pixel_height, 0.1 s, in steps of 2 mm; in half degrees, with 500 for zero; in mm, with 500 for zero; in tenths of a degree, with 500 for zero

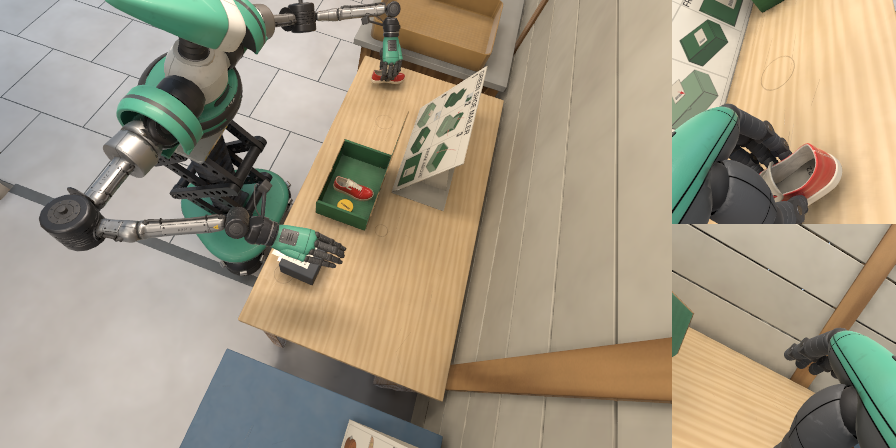R 28 819 312, 52 85 3, 82 -49 -30, 96, tips 15 -12 123, 21 106 124, 4 106 125, -13 107 122, -28 104 102. L 267 990 1127, -1 100 0, -14 -1 99, 27, tips 16 -26 124, 21 -68 125, 4 -67 125, -13 -68 121, -27 -65 110. Base. Camera 1840, 7 91 42, 100 -8 0

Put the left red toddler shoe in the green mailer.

R320247510t500500500i500500500m500500500r500500500l500500500 L383069442500502500485t501480494i500512497m501506498r500502499l500500500 B500500500
